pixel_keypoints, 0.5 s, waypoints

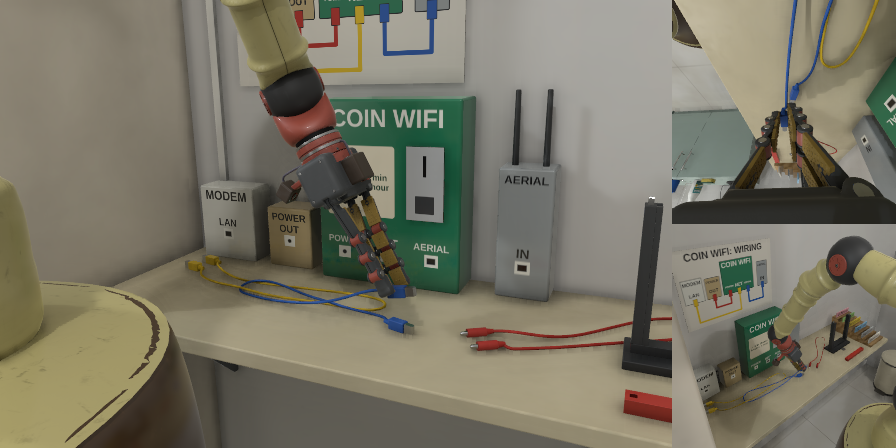R 65 72 783, 45 90 -3, 48 -21 85, 12. Camera 350, -3 -97 -25

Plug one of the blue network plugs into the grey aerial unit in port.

R511461520572559520572557510
